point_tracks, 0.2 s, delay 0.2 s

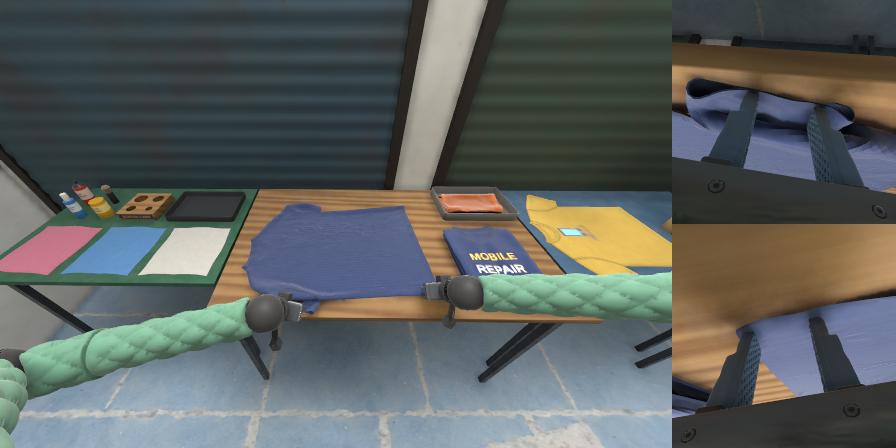R 319 220 800, -3 24 97, -100 3 -4, 40. L -137 259 757, 14 24 96, -97 -16 18, 40. Base. Head 0 41. Camera 1513, 0 -75 -66
0: (447.9, 290.0, 0.683)
1: (439.2, 288.4, 0.801)
2: (421.6, 289.1, 0.799)
10: (277.9, 308.4, 0.642)
11: (283.0, 302.5, 0.762)
12: (300.9, 306.8, 0.751)
base: (0.000, 0.000, 0.000)
head: (0.002, 0.719)

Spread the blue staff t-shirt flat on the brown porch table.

0: (447.3, 291.0, 0.685)
1: (438.7, 289.3, 0.802)
2: (421.1, 290.0, 0.800)
10: (278.4, 309.2, 0.644)
11: (283.4, 303.2, 0.765)
12: (301.1, 307.5, 0.754)
head: (0.002, 0.718)
